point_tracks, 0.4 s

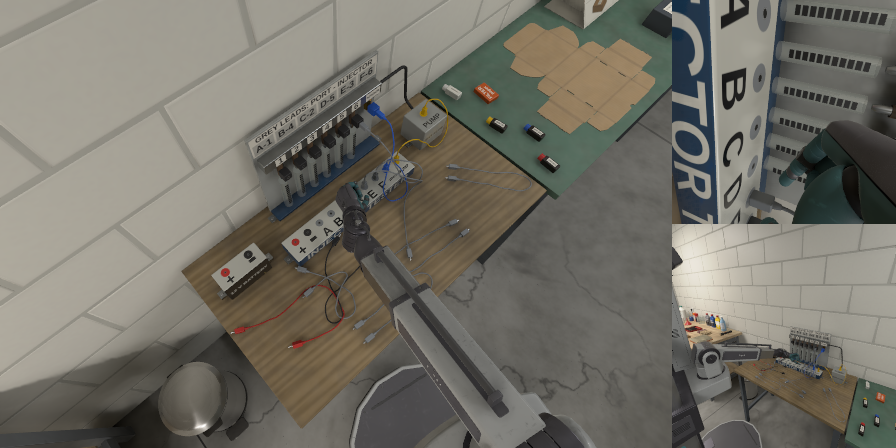R 74 -92 1239, 56 -36 75, -77 -56 31, 13, tips 15 26 121, 15 75 123, 7 34 82, -9 30 74, -18 31 66. Base. Camera 1949, -2 -43 -90
0: (337.4, 205.8, 1.150)
1: (363.3, 196.1, 1.234)
2: (354.8, 190.2, 1.245)
3: (0.015, 0.026, 0.121)
4: (0.015, 0.075, 0.123)
5: (0.007, 0.034, 0.082)
6: (-0.009, 0.030, 0.074)
7: (-0.018, 0.031, 0.066)
base: (0.000, 0.000, 0.000)

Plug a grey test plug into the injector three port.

0: (356.4, 209.5, 1.102)
1: (374.9, 205.6, 1.205)
2: (365.2, 201.7, 1.215)
3: (0.015, 0.026, 0.122)
4: (0.015, 0.071, 0.123)
5: (0.007, 0.036, 0.086)
6: (-0.009, 0.031, 0.078)
7: (-0.018, 0.032, 0.071)
